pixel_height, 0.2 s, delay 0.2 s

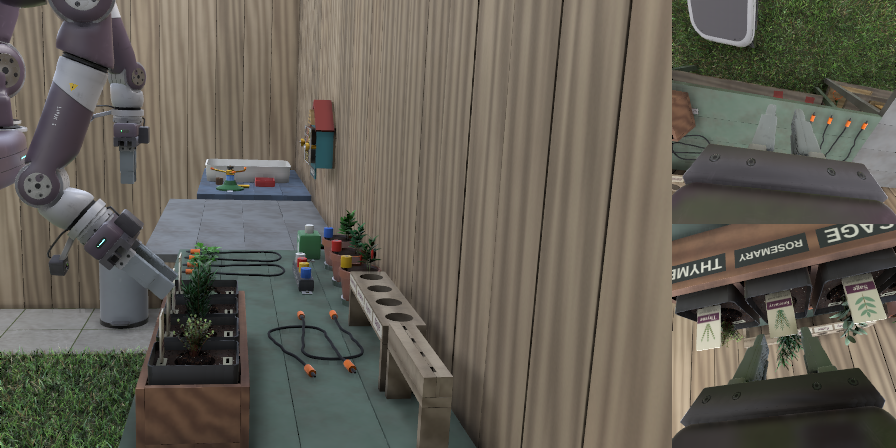R -246 307 1079, 75 65 10, -13 0 99, 47. L -458 232 1661, 0 100 1, -13 -1 99, 24. Base. Camera 495, 1 19 98, 100 -4 0

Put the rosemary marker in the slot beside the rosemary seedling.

R159230266500500500547 L127176263 B500500500
